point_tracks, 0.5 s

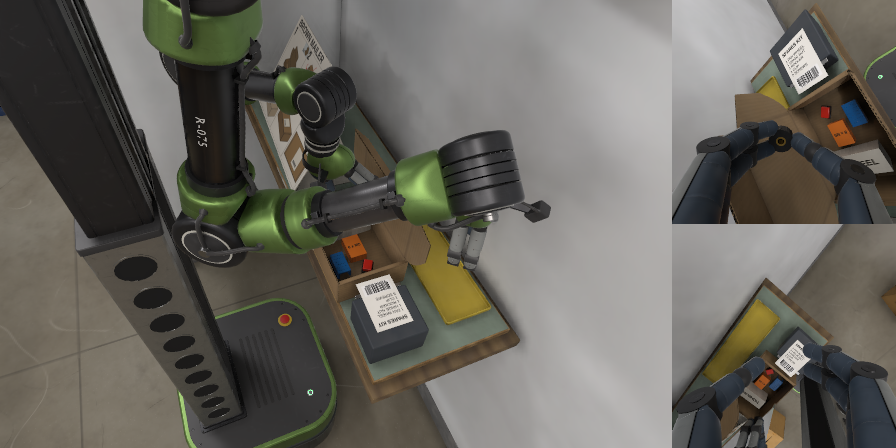R 198 28 669, 10 59 80, -39 76 -51, 39, tips 0 -29 146, 12 28 147, -12 27 147. L 50 -34 847, 54 67 50, -77 17 61, 13, tips 0 15 144, 12 -15 146, -12 -15 146. Base. Camera 885, 2 -63 -77
0: (479.7, 189.3, 0.573)
1: (472.0, 226.1, 0.684)
2: (462.4, 257.4, 0.654)
3: (0.000, -0.029, 0.146)
4: (0.012, 0.028, 0.147)
5: (-0.012, 0.027, 0.147)
10: (326.5, 157.8, 0.786)
11: (354.7, 206.7, 0.857)
12: (368.8, 203.3, 0.837)
13: (0.000, 0.015, 0.144)
14: (0.012, -0.015, 0.146)
15: (-0.012, -0.015, 0.146)
base: (0.000, 0.000, 0.000)

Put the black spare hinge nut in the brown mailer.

0: (480.4, 189.8, 0.573)
1: (472.5, 226.5, 0.684)
2: (462.9, 257.9, 0.654)
5: (-0.012, 0.028, 0.147)
10: (360.1, 209.7, 0.898)
11: (369.4, 239.6, 0.997)
12: (373.9, 245.6, 0.984)
13: (0.000, 0.003, 0.140)
14: (0.012, -0.005, 0.142)
15: (-0.012, -0.005, 0.142)
